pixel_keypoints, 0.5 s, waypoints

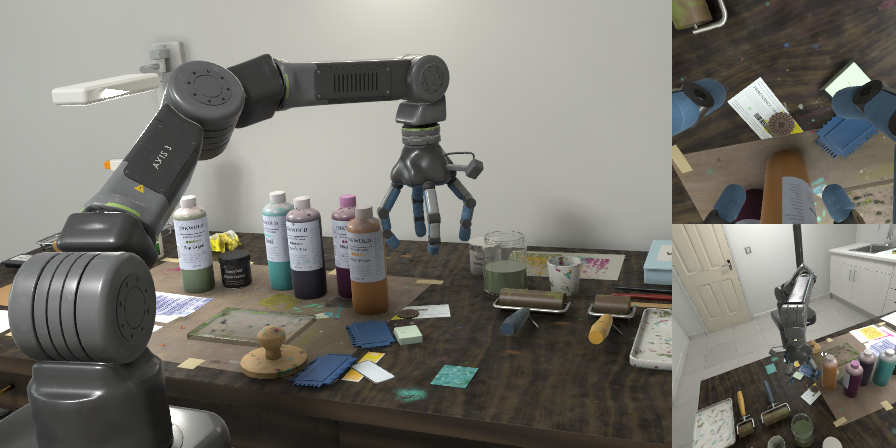R 145 20 1391, 8 96 25, -99 10 -7, 95, tips 0 -60 147, 52 0 147, 0 52 147, -52 0 147. Camera 532, -8 -96 -26

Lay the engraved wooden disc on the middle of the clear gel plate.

R590456518619559517568567519t500518498i478500496m500478496r522500496
